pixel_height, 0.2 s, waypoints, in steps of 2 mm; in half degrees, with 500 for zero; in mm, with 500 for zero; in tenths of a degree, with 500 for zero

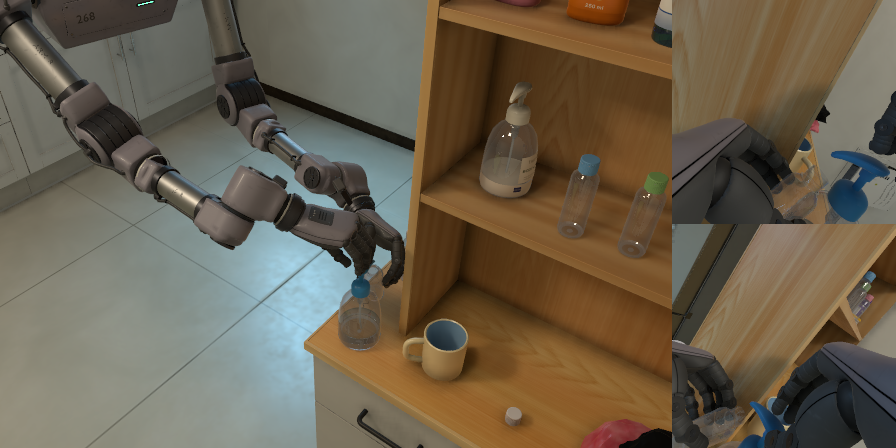R 30 743 828, 36 93 -2, 92 -36 -13, 15, tips 15 32 124, 22 61 125, 5 62 125, -12 62 122, -31 63 109. L 72 829 873, -22 49 -84, -96 2 26, 33, tips 15 -21 124, 22 -69 125, 5 -69 125, -13 -68 122, -32 -65 110. Base. Camera 1837, 0 63 78, 100 0 0

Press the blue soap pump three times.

R353258546500500500501t500500500i500500501m500500500r500500500l501500500 L374275504501499501485t501488498i500505499m500504499r500502499l500499500 B500500500
